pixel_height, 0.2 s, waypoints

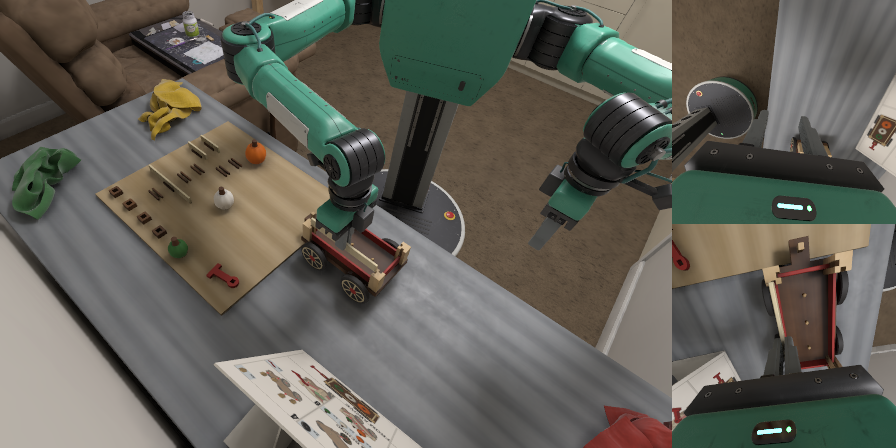R 52 598 444, 0 100 0, 65 0 76, 4. L 378 494 401, -2 100 0, -66 -1 -75, 46. Camera 724, 5 78 63, 100 -6 0

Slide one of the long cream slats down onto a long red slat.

R342242117498500500496 L543231230
